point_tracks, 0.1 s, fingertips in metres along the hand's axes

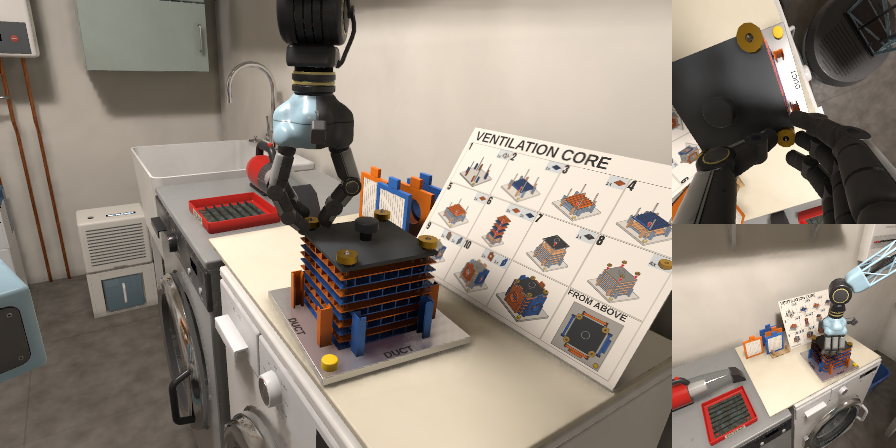R -35 -16 667, -3 93 36, -100 0 -7, 20, tips 0 -20 175, 30 15 176, 0 24 179, -30 14 176. Base. Camera 402, 3 -93 -36
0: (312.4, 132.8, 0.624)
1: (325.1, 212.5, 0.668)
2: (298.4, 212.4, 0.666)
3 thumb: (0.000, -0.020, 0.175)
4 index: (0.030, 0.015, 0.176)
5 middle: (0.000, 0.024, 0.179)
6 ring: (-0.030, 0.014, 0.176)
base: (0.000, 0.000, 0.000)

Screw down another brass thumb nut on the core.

0: (312.6, 132.8, 0.625)
1: (319.6, 213.8, 0.663)
2: (304.2, 211.3, 0.671)
3 thumb: (0.000, -0.012, 0.172)
4 index: (0.030, 0.014, 0.176)
5 middle: (0.000, 0.012, 0.175)
